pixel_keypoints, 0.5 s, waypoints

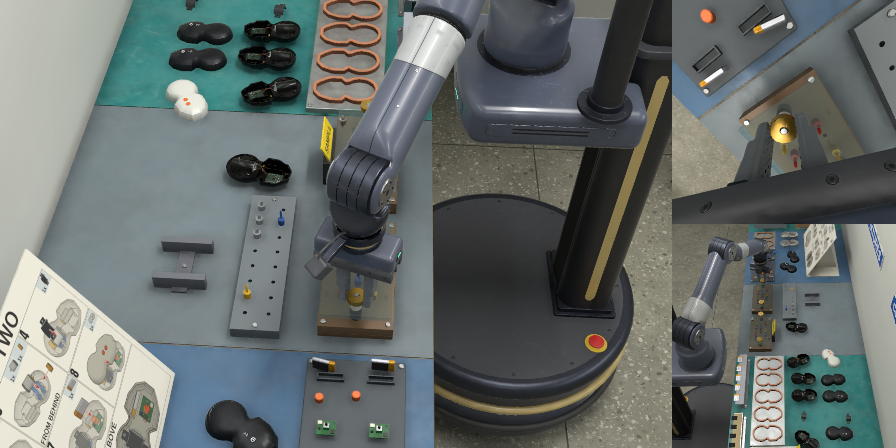R 29 98 1296, 0 68 74, -93 -28 25, 25. Base. Camera 1902, 0 -67 -74

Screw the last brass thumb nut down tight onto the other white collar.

R521518500539610499500594501 B500500500
